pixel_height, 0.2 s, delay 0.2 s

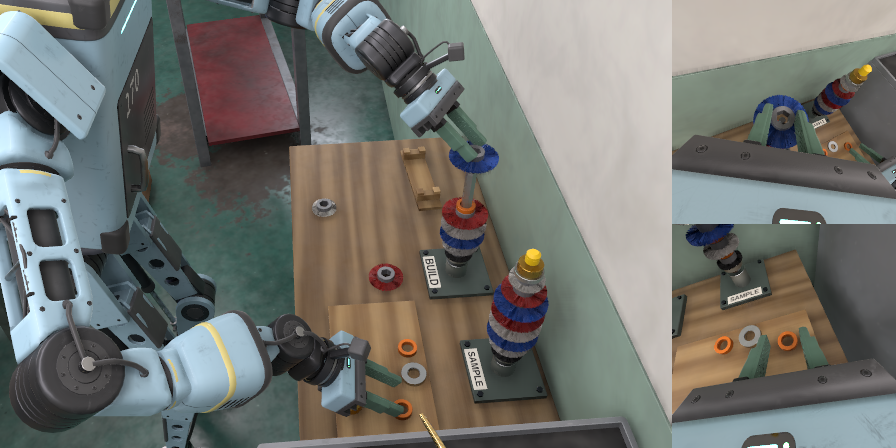R 72 914 551, 78 62 -1, -1 -1 -100, 42. L 208 665 850, 68 62 -39, -49 -1 -87, 32. Base. Camera 971, -1 70 71, 100 2 0

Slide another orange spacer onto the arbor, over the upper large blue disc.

R399401036501500499500 L467178238500500500468 B500500500
